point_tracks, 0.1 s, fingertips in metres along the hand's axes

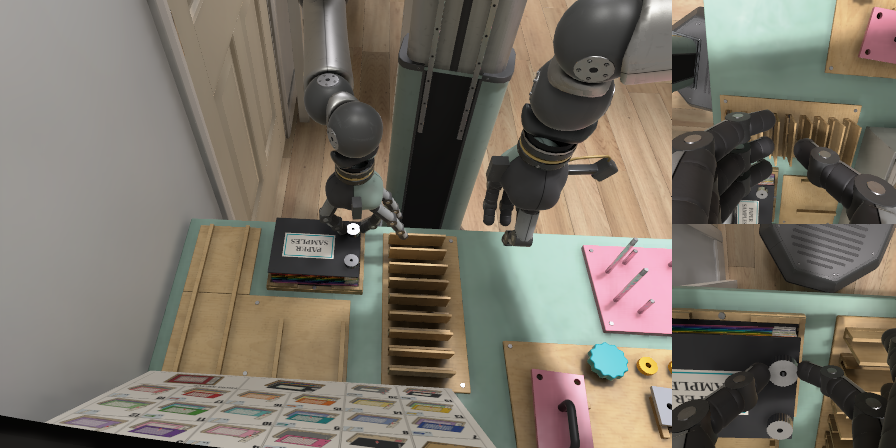R 31 5 874, 2 58 81, 100 -6 2, 20, tips 0 -20 145, 23 81 144, 0 17 146, -23 85 141. L 240 3 686, 2 58 81, -6 81 -58, 15, tips 0 17 145, 23 -16 147, 0 -15 147, -23 -16 147. Base. Camera 783, -2 -58 -82
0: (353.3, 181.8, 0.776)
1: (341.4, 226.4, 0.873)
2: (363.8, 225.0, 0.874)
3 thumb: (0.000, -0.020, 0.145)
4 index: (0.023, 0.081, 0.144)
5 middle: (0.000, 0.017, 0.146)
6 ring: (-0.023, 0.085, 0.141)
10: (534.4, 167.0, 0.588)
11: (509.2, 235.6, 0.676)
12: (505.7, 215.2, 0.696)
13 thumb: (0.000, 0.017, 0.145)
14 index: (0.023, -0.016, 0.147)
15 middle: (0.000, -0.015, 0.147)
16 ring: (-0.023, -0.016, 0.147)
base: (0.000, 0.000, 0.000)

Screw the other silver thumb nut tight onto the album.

0: (353.3, 182.1, 0.776)
1: (346.1, 223.9, 0.876)
2: (359.0, 228.4, 0.870)
3 thumb: (0.000, -0.011, 0.142)
4 index: (0.023, 0.078, 0.145)
5 middle: (0.000, 0.005, 0.141)
6 ring: (-0.023, 0.079, 0.145)
10: (534.5, 167.0, 0.588)
11: (509.3, 235.6, 0.676)
12: (505.8, 215.3, 0.696)
15 middle: (0.000, -0.016, 0.146)
